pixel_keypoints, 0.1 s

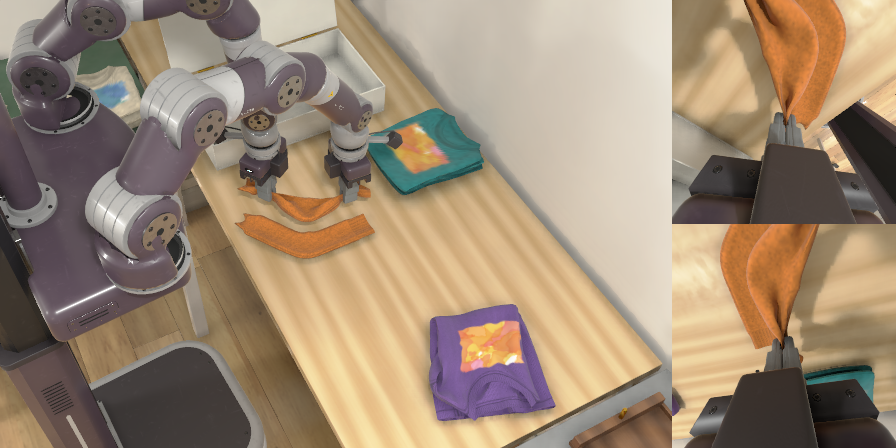R 25 -60 1647, 0 63 78, -41 -71 57, 5. L -137 -64 1649, 0 63 78, -49 68 -55, 5. Base. Camera 1313, 0 -63 -78

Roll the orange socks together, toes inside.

R512400496513467497509457495 L426397497426467496434451498
